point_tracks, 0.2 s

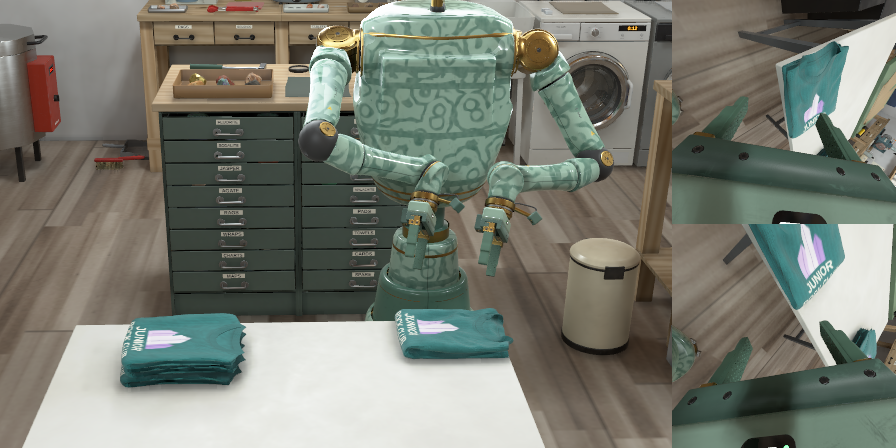R 180 79 2214, -20 94 -27, -26 -31 -91, 91. L 344 94 2187, -24 94 -24, -31 -30 -90, 91. Base. Camera 1803, 1 -92 -38
0: (422.3, 208.2, 2.246)
1: (417.5, 263.8, 2.264)
2: (408.7, 250.3, 2.163)
10: (496.9, 214.6, 2.215)
11: (482.3, 257.7, 2.137)
12: (490.3, 270.6, 2.237)
base: (0.000, 0.000, 0.000)

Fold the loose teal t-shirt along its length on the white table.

0: (419.6, 214.3, 2.254)
1: (415.6, 270.4, 2.261)
2: (409.2, 253.6, 2.162)
10: (494.3, 220.5, 2.229)
11: (481.7, 260.4, 2.141)
12: (488.1, 276.9, 2.239)
